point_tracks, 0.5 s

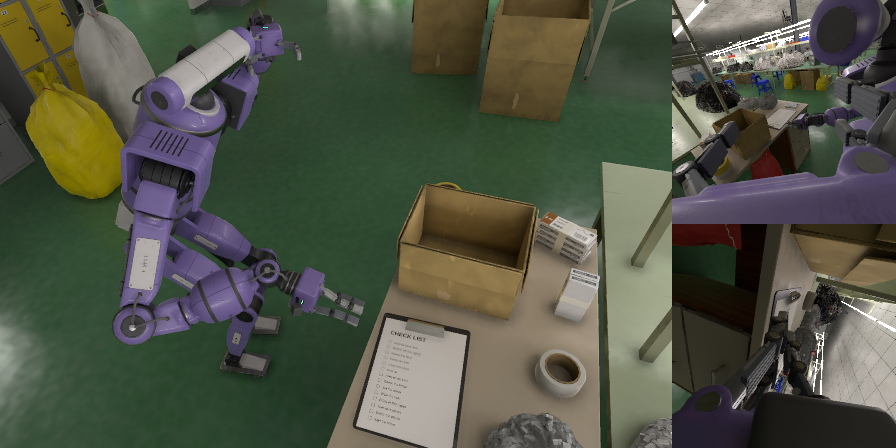R 50 225 1154, 92 39 -2, 25 -63 -74, 2. L -175 -469 1270, 27 70 -66, -96 21 -17, 128. Camera 1017, -7 -72 -69
0: (311.9, 291.2, 1.157)
1: (353.0, 311.2, 1.162)
2: (355.4, 307.1, 1.146)
10: (267.1, 41.8, 1.349)
11: (248.6, 63.7, 1.257)
12: (299.4, 55.9, 1.282)

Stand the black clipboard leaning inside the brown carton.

0: (339.6, 306.7, 1.105)
1: (378.0, 331.0, 1.128)
2: (383.0, 327.2, 1.109)
10: (267.3, 41.9, 1.349)
11: (248.7, 63.9, 1.257)
12: (299.5, 56.1, 1.282)
